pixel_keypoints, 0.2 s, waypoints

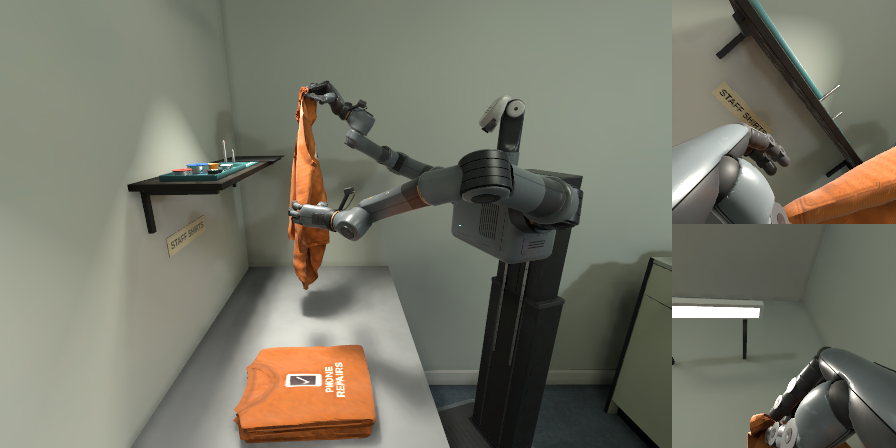R -98 -451 1060, -93 9 -37, -20 -94 28, 2, tips 18 30 124, 24 49 124, 6 49 125, -13 48 121. L -89 -61 1012, -19 -29 94, 98 -8 17, 70, tips 17 -4 124, 27 -90 125, 6 -91 125, -16 -88 121. Base. Camera 722, -2 -96 -29

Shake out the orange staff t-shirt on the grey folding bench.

R503304500471303501470299498t502528490i499483492m500491495r500501500 L473483518482468514459470519t500498500i500503500m500505500r500502500 B500500500
